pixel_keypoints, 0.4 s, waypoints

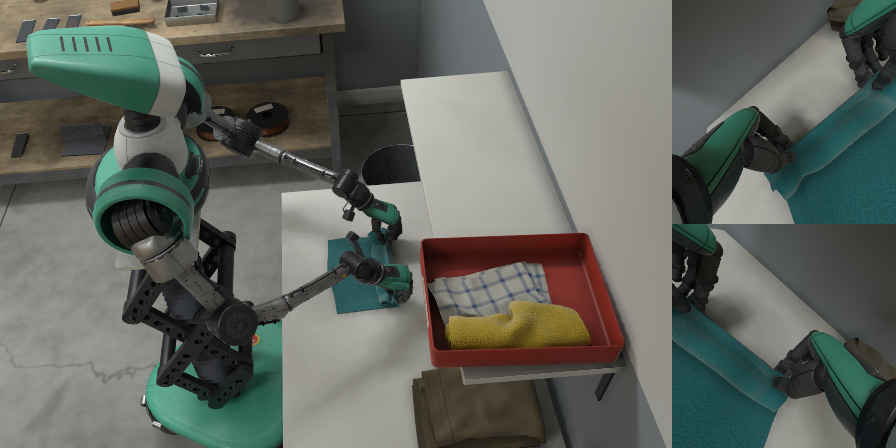R 162 176 1749, 10 59 80, 96 -25 7, 4, tips 15 32 126, 21 50 126, 3 51 127, -13 48 122, -28 49 109. L 147 47 1863, 11 74 66, -98 -2 17, 3, tips 15 -34 125, 20 -51 126, 4 -52 126, -13 -47 122, -27 -49 109. Base. Camera 2241, -6 -67 -74

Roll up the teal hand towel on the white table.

R565559499565596499570594499t501521494i500492497m501492496r500500500l500500500 L556475499557522499562521500t502480493i499511496m501505498r500500500l500500500 B500500500
